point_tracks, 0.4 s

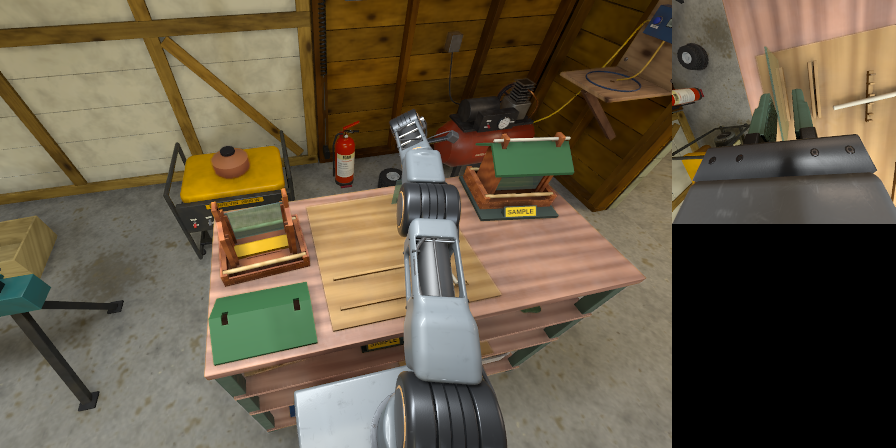R 272 -162 930, 47 47 75, 21 77 -61, 22. Base. Head -12 48. Camera 1600, 0 -67 -74
0: (413.1, 143.8, 0.841)
1: (421.6, 165.3, 0.943)
2: (427.0, 174.4, 0.918)
base: (0.000, 0.000, 0.000)
head: (-0.210, 0.838)

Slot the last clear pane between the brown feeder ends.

0: (412.8, 144.5, 0.843)
1: (421.4, 165.8, 0.945)
2: (426.7, 174.9, 0.920)
